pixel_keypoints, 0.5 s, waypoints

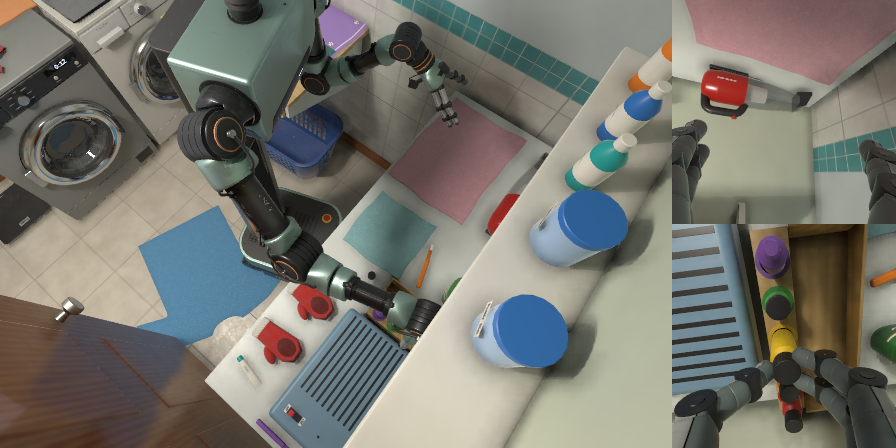R 203 287 1011, 7 37 92, 68 -69 23, 14, tips 0 -16 145, 12 15 147, -12 15 146. L 346 -349 1090, 72 47 51, 33 -88 35, 126, tips 0 75 145, 12 -74 147, -12 -74 147. Base. Camera 2033, 0 -37 -93

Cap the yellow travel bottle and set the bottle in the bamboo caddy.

R582653503573666504578658501t500512495i500487495m500492497 L595273500625286501614345500 B500499500
